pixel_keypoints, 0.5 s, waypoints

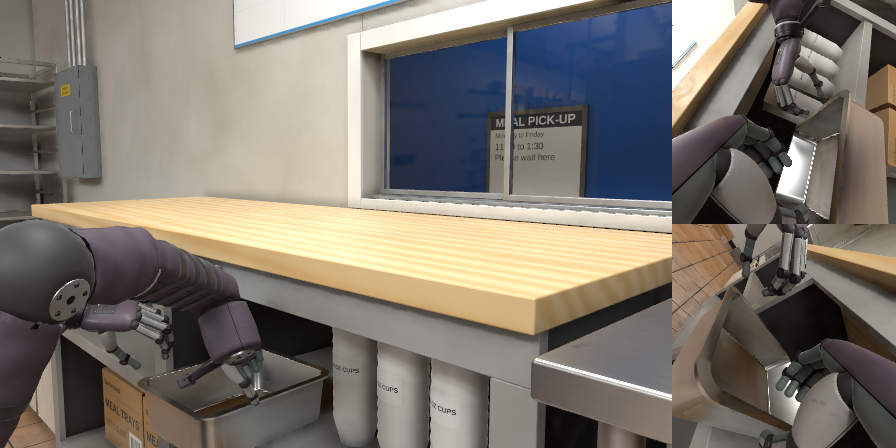R -159 296 1047, 25 79 56, -44 -43 79, 48, tips 15 10 140, 21 73 140, 4 74 141, -12 74 136, -27 77 121. L -363 260 1119, 41 73 55, -91 39 15, 48, tips 15 -11 140, 21 -74 141, 3 -74 140, -13 -74 136, -27 -77 121. Camera 537, -1 -99 -11

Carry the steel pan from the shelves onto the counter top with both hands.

R374684506421754506399729506t500499500i500500500m500500500r500500500l500499500 L293633547319686559344687534t500500500i500499499m500500500r500500500l500500500
